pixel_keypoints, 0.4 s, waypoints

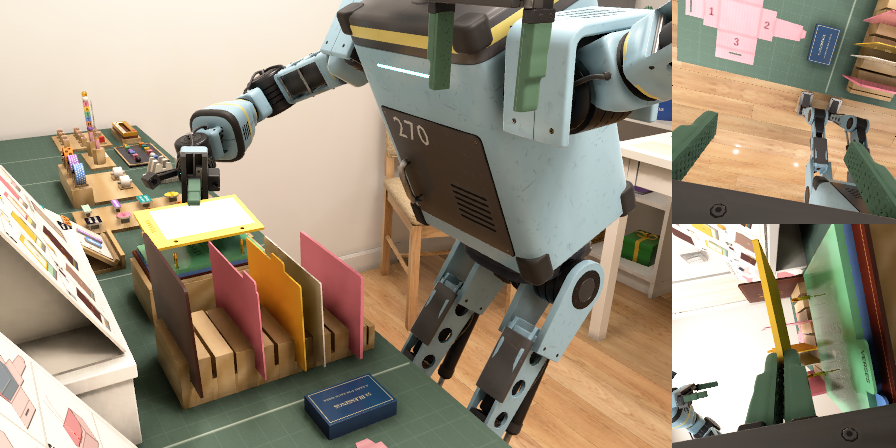R -240 -34 1073, 18 49 -85, -8 87 49, 4. L 135 -129 593, 0 92 38, -49 -33 81, 110. Base. Camera 506, 0 -93 -38

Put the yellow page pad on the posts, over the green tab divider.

R360431503358468504358483502 L653112500 B500500500
